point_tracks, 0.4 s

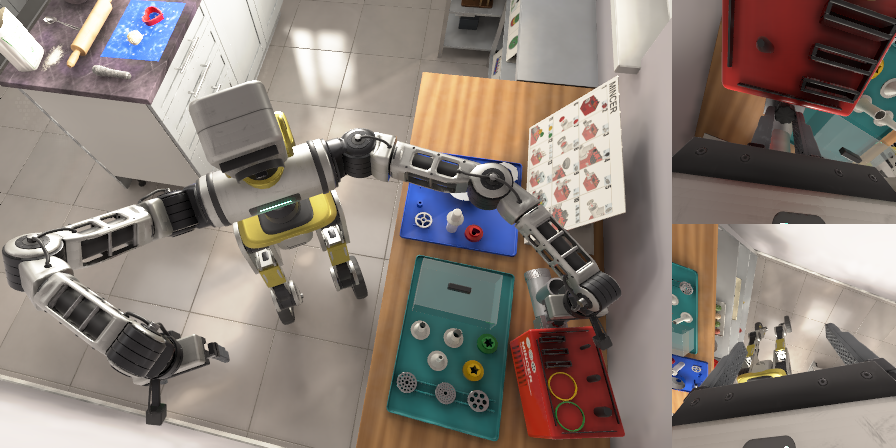R -266 267 805, 9 42 90, -95 32 -5, 110. L 521 220 1015, 10 43 90, -99 9 7, 26. Base. Camera 2076, -9 -42 -90
0: (163.5, 357.3, 0.697)
1: (225.8, 354.4, 0.809)
2: (158.6, 377.8, 0.802)
10: (577.5, 303.0, 0.908)
11: (546.7, 317.2, 1.017)
12: (566.8, 315.8, 1.014)
base: (0.000, 0.000, 0.000)

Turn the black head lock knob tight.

0: (163.4, 357.4, 0.697)
1: (225.8, 354.5, 0.809)
2: (158.5, 377.9, 0.802)
10: (578.9, 303.5, 0.907)
11: (553.2, 315.1, 1.017)
12: (561.8, 319.3, 1.012)
